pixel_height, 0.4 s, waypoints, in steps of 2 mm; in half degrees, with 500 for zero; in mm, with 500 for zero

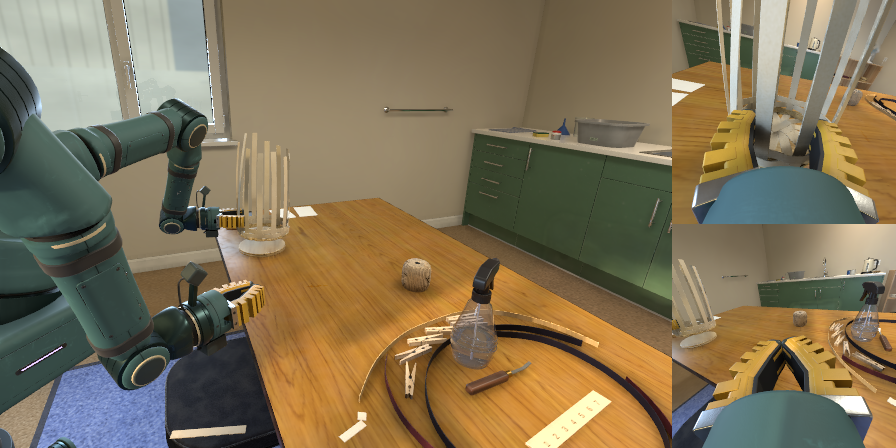R -136 335 556, 62 -1 78, 78 -8 -62, 0. L -285 390 1093, 95 5 30, 31 -4 -95, 53. Camera 1244, 1 35 94, 100 -2 0

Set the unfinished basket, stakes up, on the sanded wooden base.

R251293454 L238221417506500495488
